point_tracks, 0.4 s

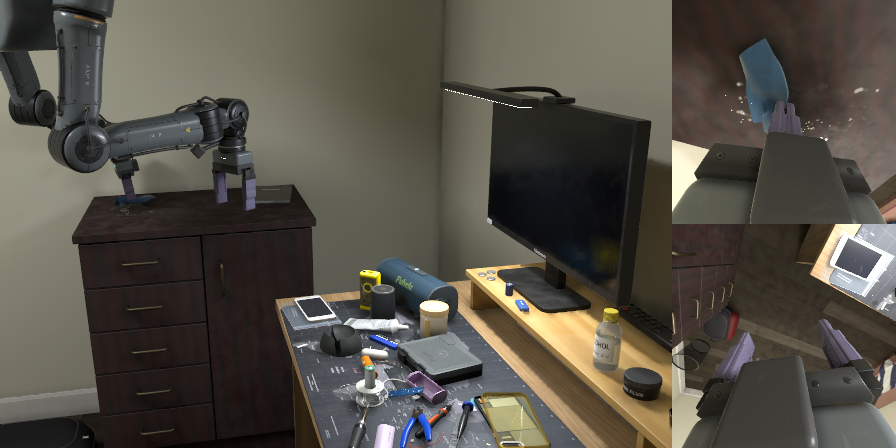R -242 -55 1614, 2 96 28, 73 18 -66, 94. L -670 -91 2201, 14 93 33, 40 25 -88, 2. Base. Camera 550, -2 -96 -28
0: (231.1, 150.4, 1.580)
1: (219.3, 196.3, 1.651)
2: (249.5, 203.9, 1.576)
10: (120.5, 159.6, 2.161)
11: (130.1, 195.7, 2.191)
12: (129.2, 194.3, 2.211)
base: (0.000, 0.000, 0.000)

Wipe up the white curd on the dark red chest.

10: (121.6, 161.5, 2.134)
11: (131.4, 198.0, 2.165)
12: (130.5, 196.7, 2.183)
